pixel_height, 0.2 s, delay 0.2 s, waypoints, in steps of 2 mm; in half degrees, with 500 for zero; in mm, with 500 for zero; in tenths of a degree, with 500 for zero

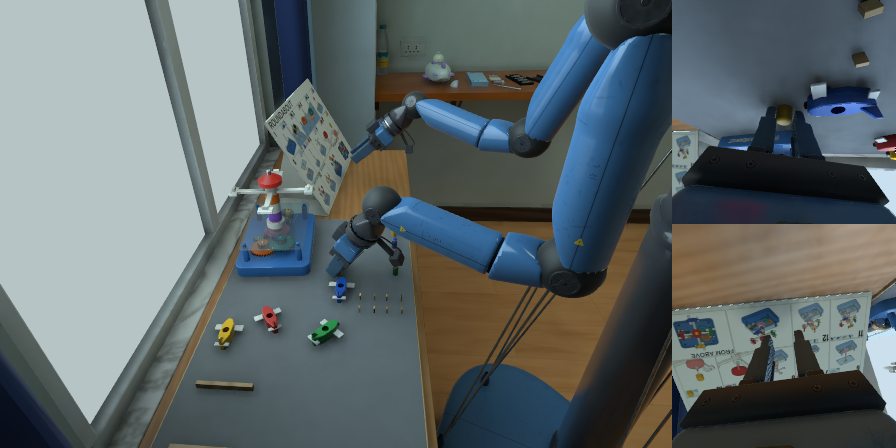R 39 534 1173, -75 66 2, -3 0 -100, 30. L -22 603 736, -41 87 29, -58 0 -82, 25. Base. Camera 1502, -2 55 83, 100 4 0

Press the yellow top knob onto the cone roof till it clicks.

R355154484 L336263453500498500475 B500500500
